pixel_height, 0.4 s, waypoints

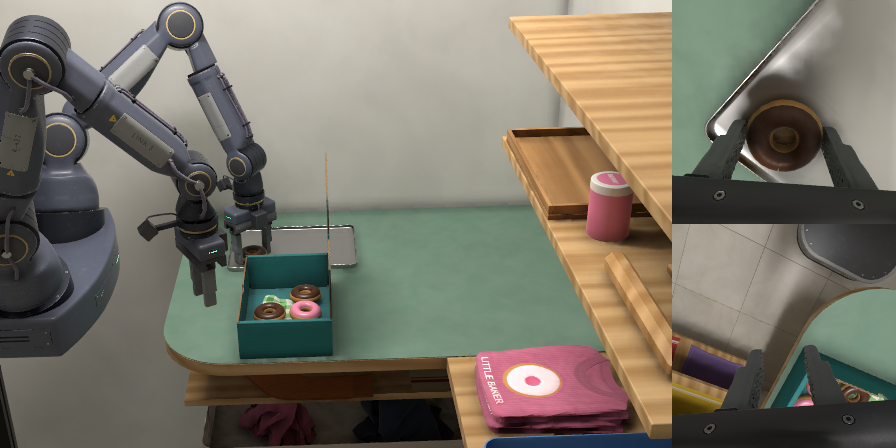R -248 817 1412, 0 100 0, -52 0 85, 35. L -211 979 1870, 0 100 0, 76 0 65, 66. Base. Camera 1000, -1 44 90, 100 2 0

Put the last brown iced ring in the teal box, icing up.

R204292183 L252249028500500500497 B500500500
